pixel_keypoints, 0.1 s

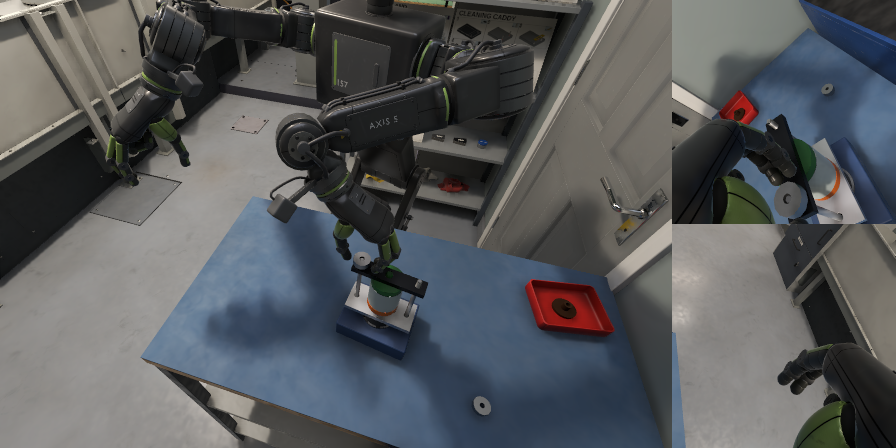R -321 -101 582, -2 67 74, -85 38 -37, 75, tips 15 2 125, 24 92 126, 6 91 126, -10 40 66, -22 39 59. L 44 58 540, -1 67 74, -94 -27 23, 37, tips 15 -21 124, 23 -73 125, 7 -73 126, -10 -40 66, -22 -39 59. Base. Camera 639, 2 -67 -74

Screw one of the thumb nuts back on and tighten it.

R292323500347404498297428502t500500500i500500500m500501500r500500500l500500500 L531475501507542501542558499t500500500i500500500m499499500r500500499l500500500
